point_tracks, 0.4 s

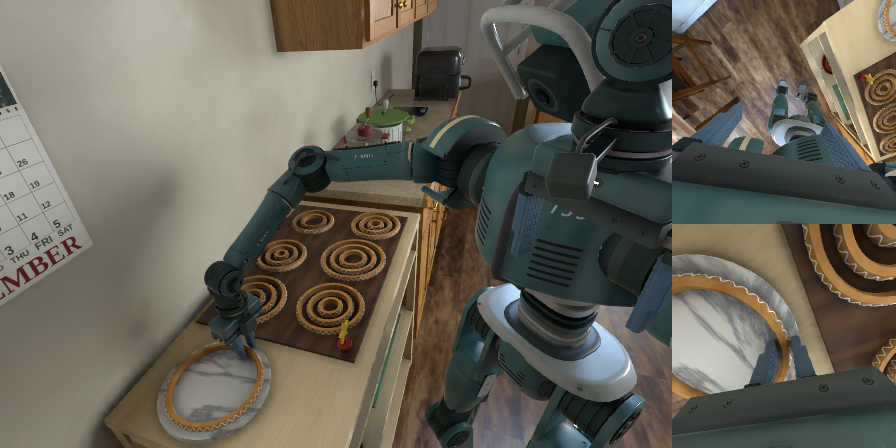R -210 287 861, 8 84 53, 53 -49 69, 22. L 228 49 352, 7 85 53, -43 -45 78, 110. Base. Camera 715, -7 -85 -53
0: (233.2, 309.0, 0.797)
1: (238.5, 352.8, 0.846)
2: (251.2, 339.8, 0.875)
10: (614.8, 156.0, 0.289)
11: (517.9, 241.0, 0.403)
12: (648.0, 319.0, 0.302)
base: (0.000, 0.000, 0.000)

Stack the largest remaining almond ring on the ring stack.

0: (246.4, 281.2, 0.812)
1: (250.8, 325.8, 0.860)
2: (262.5, 313.8, 0.890)
10: (615.1, 155.8, 0.289)
11: (518.1, 240.9, 0.403)
12: (648.3, 318.9, 0.302)
